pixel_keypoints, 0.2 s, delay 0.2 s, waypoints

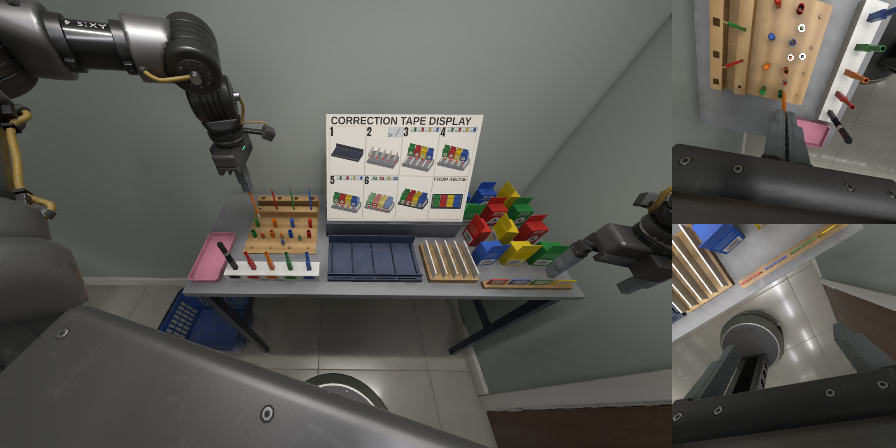R 478 103 423, 0 65 76, 96 21 -18, 110. L -229 -99 577, 0 65 76, -1 76 -65, 1. Camera 598, 0 -65 -76

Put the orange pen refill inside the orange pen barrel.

R819523500 L394403328413476359415470353
